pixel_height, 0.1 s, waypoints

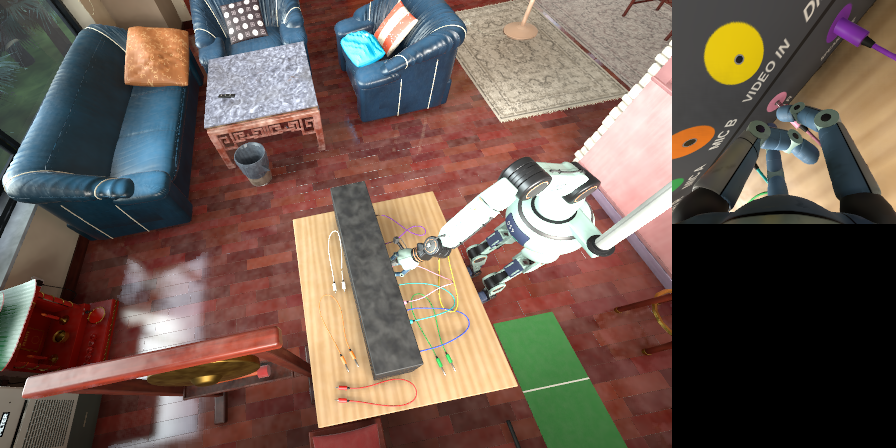R 114 1193 492, -63 77 6, 75 59 31, 24, tips 0 28 102, 4 -3 140, -27 -5 144. Base. Camera 1254, -8 86 51, 100 9 0

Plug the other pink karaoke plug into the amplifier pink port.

R388265056500500500513t500500501i514534509m510503502 B500500500
